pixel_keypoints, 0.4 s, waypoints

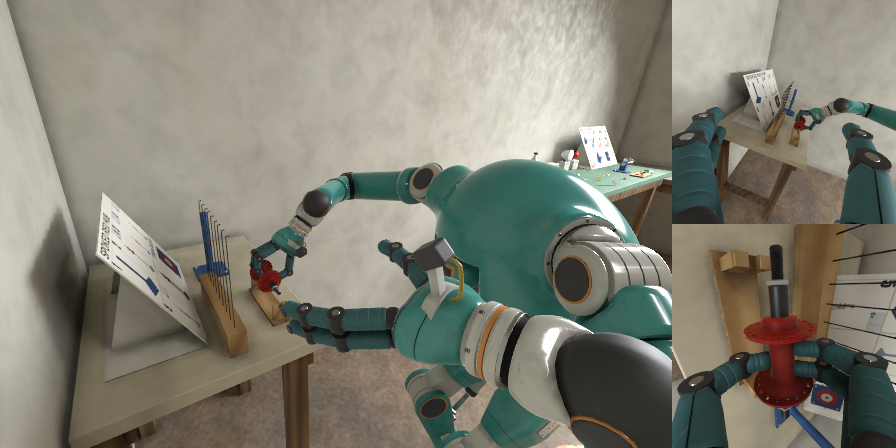R -188 137 846, -59 81 -3, -60 -46 -66, 18, tips 0 -19 129, 12 16 130, -12 15 130. L 14 63 370, -68 -18 71, 70 -44 56, 126, tips 0 75 145, 12 -74 147, -12 -74 147. Base. Camera 525, 2 -93 -37

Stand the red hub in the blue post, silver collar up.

R444484502411528509406524513t500518490i500485492m500485492 L609644500 B500500500
